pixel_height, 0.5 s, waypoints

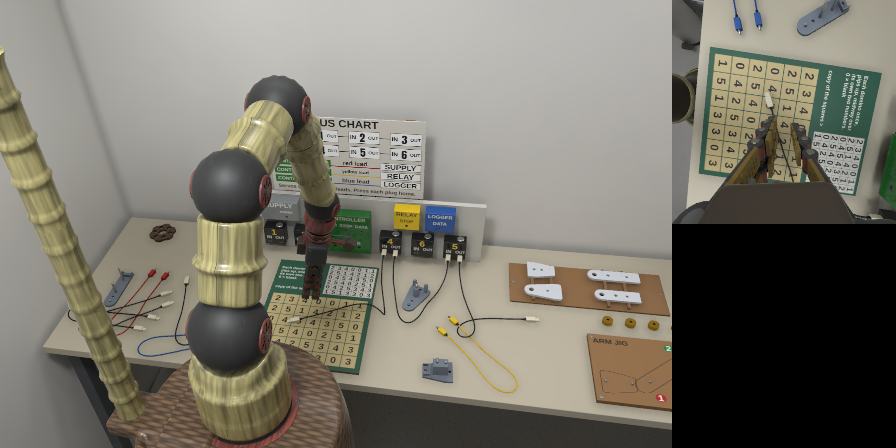R -127 1166 1173, -17 99 0, -1 0 100, 21. Base. Camera 1264, -3 63 77, 100 5 0

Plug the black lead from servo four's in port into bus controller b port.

R298304068500474500500
